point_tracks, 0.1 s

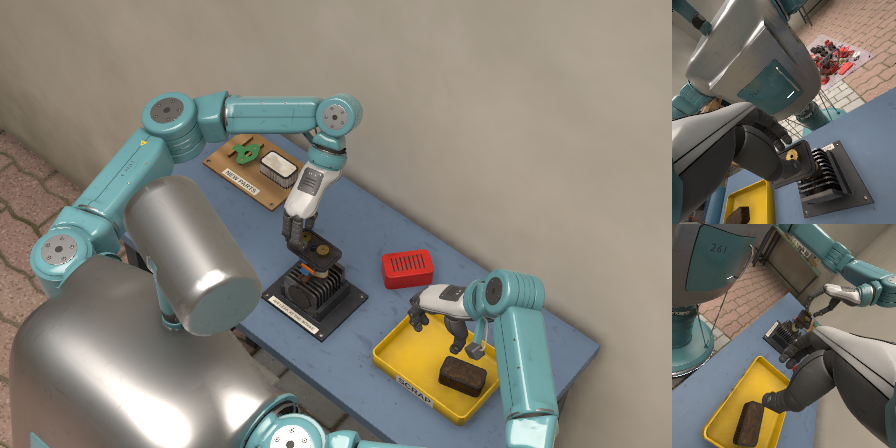R 161 176 1780, -1 62 78, -75 -52 40, 53, tips 15 13 125, 21 81 125, 4 80 126. L -56 13 1914, -1 64 77, 45 -68 57, 26, tips 15 -26 125, 21 -67 125, 4 -67 125. Base. Camera 1680, 1 -63 -78
0: (443.0, 290.5, 1.687)
1: (454.6, 346.9, 1.766)
2: (418.3, 321.3, 1.795)
3: (0.015, 0.013, 0.125)
4: (0.021, 0.081, 0.125)
5: (0.004, 0.080, 0.126)
10: (301.0, 183.9, 1.822)
11: (308.5, 221.4, 1.928)
12: (295.8, 239.9, 1.901)
13: (0.015, -0.026, 0.125)
14: (0.021, -0.067, 0.125)
15: (0.004, -0.067, 0.125)
base: (0.000, 0.000, 0.000)

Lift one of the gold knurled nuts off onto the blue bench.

0: (443.1, 290.6, 1.686)
1: (454.7, 347.1, 1.765)
2: (418.3, 321.3, 1.795)
3: (0.015, 0.012, 0.125)
5: (0.004, 0.081, 0.126)
10: (301.2, 184.9, 1.822)
11: (313.6, 224.7, 1.924)
12: (291.0, 236.2, 1.908)
